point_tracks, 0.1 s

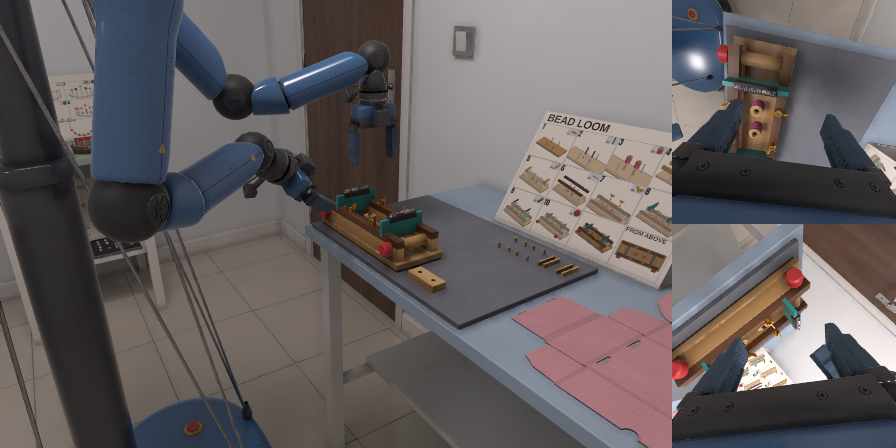R -39 -76 1118, 50 24 83, -45 -74 49, 94. L 88 -164 1226, 2 92 39, 86 -21 46, 94. Base. Camera 515, -2 -92 -39
0: (284.9, 170.2, 1.018)
1: (328.5, 207.2, 1.090)
2: (306.0, 170.2, 1.146)
10: (372.3, 104.0, 1.179)
11: (391.2, 151.0, 1.252)
12: (351.8, 158.3, 1.200)
base: (0.000, 0.000, 0.000)

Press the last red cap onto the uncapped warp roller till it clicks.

0: (284.6, 170.3, 1.019)
1: (328.2, 207.4, 1.090)
2: (305.7, 170.4, 1.146)
10: (372.2, 104.0, 1.179)
11: (391.0, 151.1, 1.252)
12: (351.7, 158.3, 1.200)
